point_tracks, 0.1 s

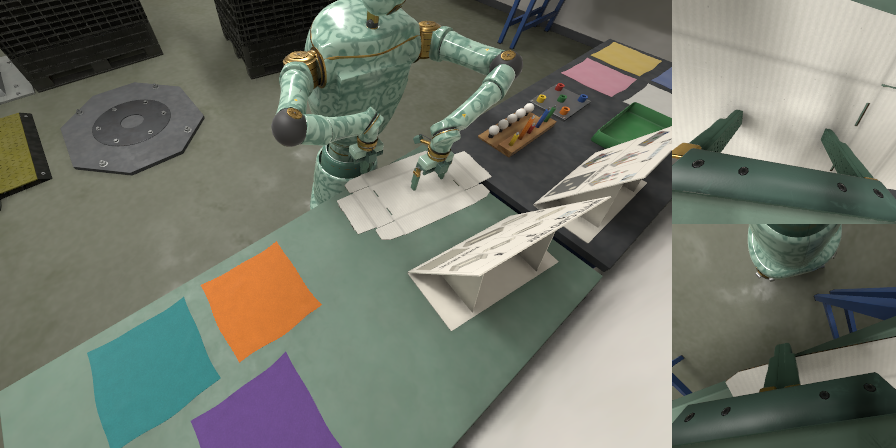R 102 -198 1119, -1 56 83, 89 -37 26, 0. L 326 -153 1082, 0 57 82, 89 -37 26, 110. Base. Camera 818, 0 -57 -82
0: (365.7, 143.8, 1.020)
1: (360.5, 170.1, 1.116)
2: (365.2, 168.3, 1.121)
10: (436.0, 154.3, 0.984)
11: (441.4, 173.8, 1.099)
12: (411.8, 186.0, 1.066)
base: (0.000, 0.000, 0.000)

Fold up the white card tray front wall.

0: (366.0, 144.4, 1.021)
1: (360.7, 170.6, 1.117)
2: (365.4, 168.8, 1.122)
10: (435.6, 155.7, 0.990)
11: (441.1, 174.9, 1.105)
12: (411.5, 187.2, 1.071)
